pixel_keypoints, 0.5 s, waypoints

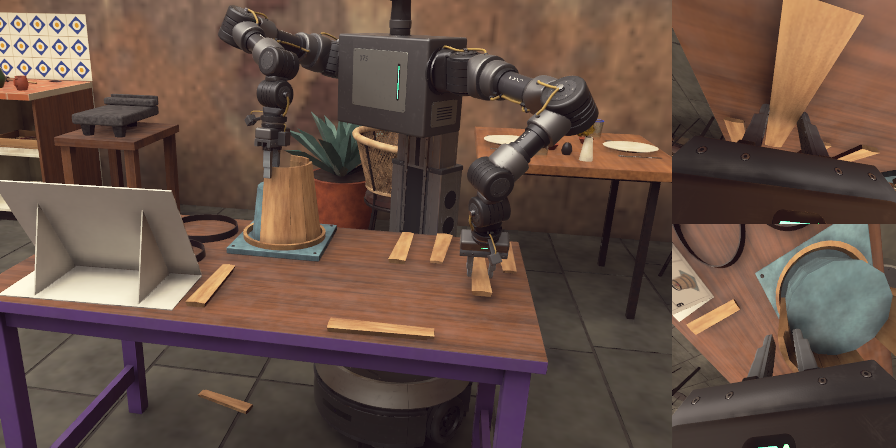R -174 -137 1671, -7 97 22, 40 -18 90, 26. L 356 118 1543, 6 73 68, -99 -7 16, 39. Base. Camera 1380, 2 -95 -33

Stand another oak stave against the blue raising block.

R439296483436366481442364483 L628480501608525503615527511 B500500500
